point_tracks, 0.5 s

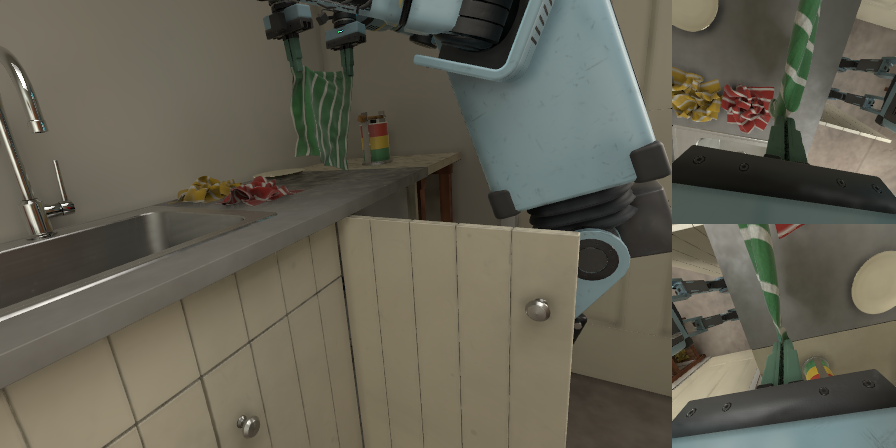R 37 -450 1037, 9 97 22, -82 -5 57, 3. L -96 -383 854, 18 93 33, 81 5 -58, 2. Base. Camera 1064, -12 -96 -26
0: (343.8, 27.1, 1.011)
1: (350.6, 70.6, 1.031)
2: (344.2, 72.1, 1.044)
10: (284.6, 10.8, 0.815)
11: (299.0, 65.2, 0.848)
12: (292.2, 67.1, 0.861)
base: (0.000, 0.000, 0.000)

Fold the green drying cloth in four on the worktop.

0: (343.8, 27.2, 1.012)
1: (350.2, 70.7, 1.032)
2: (344.6, 72.1, 1.043)
10: (284.7, 10.7, 0.815)
11: (298.7, 65.3, 0.848)
12: (292.6, 67.0, 0.860)
